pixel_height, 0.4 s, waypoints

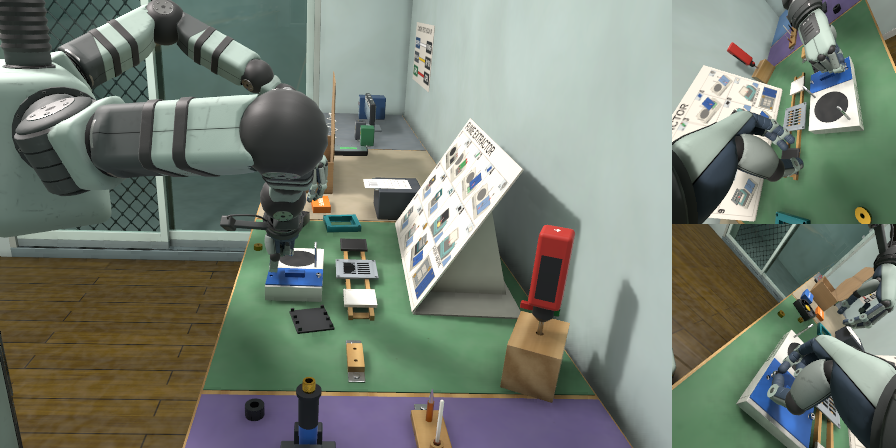R -97 449 924, -7 100 4, 0 -4 100, 0, tips 15 29 91, 16 45 92, 5 38 53, -8 36 47. L -48 369 1114, 0 100 0, -68 0 74, 20, tips 12 -23 105, 20 -55 106, 5 -56 105, -9 -34 56. Base. Camera 495, 1 36 93, 100 -3 0

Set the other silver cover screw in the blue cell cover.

R273268045499500497500t501505497i501496497m500499500r500499501 L306193126500499499501t500500499i500500499m500500500r500500500 B500500500
